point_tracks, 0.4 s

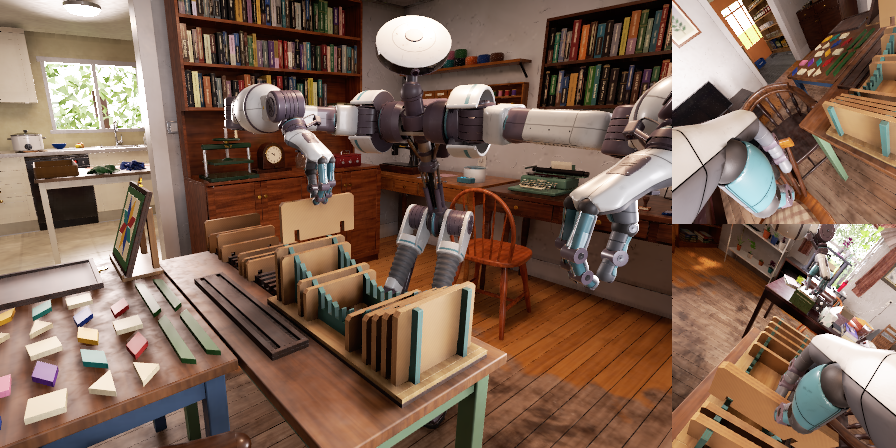R -46 -73 1020, 0 96 27, 60 22 -77, 8, tips 20 45 154, 30 74 155, 6 73 155. L 358 63 550, 2 97 26, 97 -7 22, 17, tips 19 -40 153, 30 -78 155, 6 -78 155. Base. Camera 487, -1 -97 -26
0: (316.4, 147.4, 0.988)
1: (314.0, 193.9, 1.031)
2: (320.0, 195.6, 1.009)
3: (0.020, 0.045, 0.154)
4: (0.030, 0.074, 0.155)
5: (0.006, 0.073, 0.155)
10: (607.3, 182.8, 0.519)
11: (604.3, 267.4, 0.554)
12: (581.8, 270.1, 0.546)
13: (0.019, -0.040, 0.153)
14: (0.030, -0.078, 0.155)
15: (0.006, -0.078, 0.155)
base: (0.000, 0.000, 0.000)

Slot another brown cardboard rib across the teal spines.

0: (327.1, 166.2, 0.965)
1: (324.9, 213.5, 1.004)
2: (329.6, 215.0, 0.989)
3: (0.022, 0.061, 0.149)
4: (0.029, 0.065, 0.152)
5: (0.006, 0.065, 0.152)
10: (607.3, 182.1, 0.519)
11: (604.1, 266.8, 0.554)
12: (581.7, 269.4, 0.546)
